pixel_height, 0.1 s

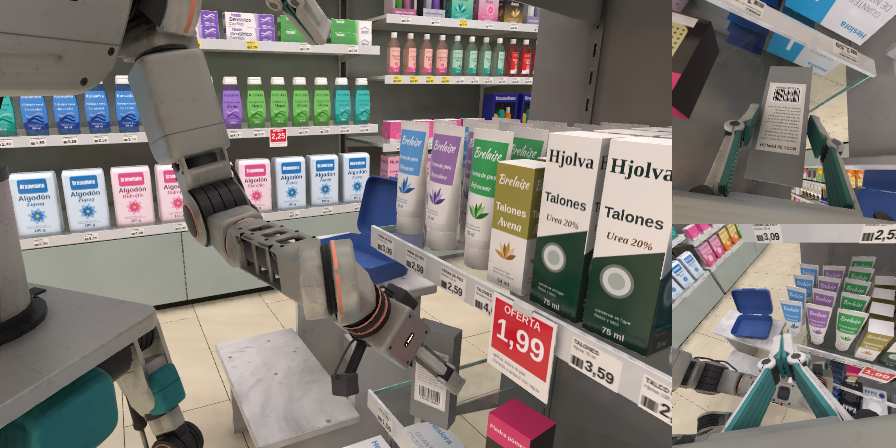R -23 -63 531, 48 55 68, 81 0 -58, 0. L 138 387 602, 56 71 43, -61 0 79, 64. Camera 494, 0 27 96, 100 0 0

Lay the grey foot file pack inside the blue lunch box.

R313025557 L422362113500500500491
